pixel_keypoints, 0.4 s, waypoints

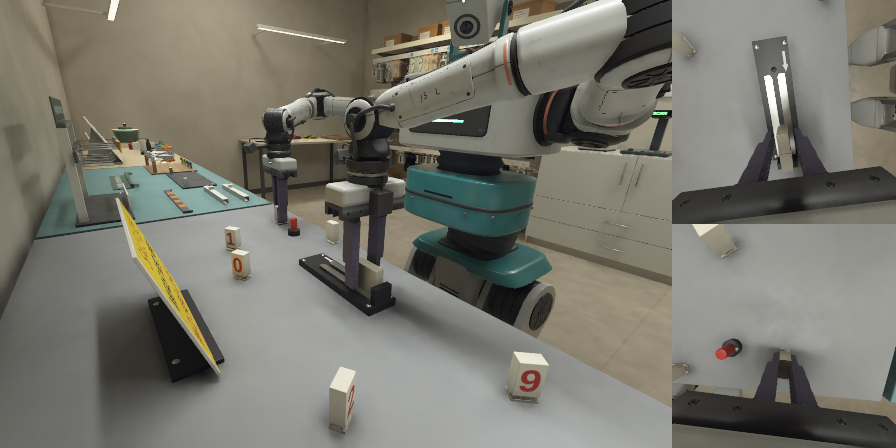R -158 -25 932, -2 95 32, -54 -28 79, 17. L 46 91 560, -2 95 32, 81 -17 56, 37. Base. Camera 303, 2 -95 -32

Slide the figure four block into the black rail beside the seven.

R443420497446483504443480490 L528468494538562497511576492 B500500500
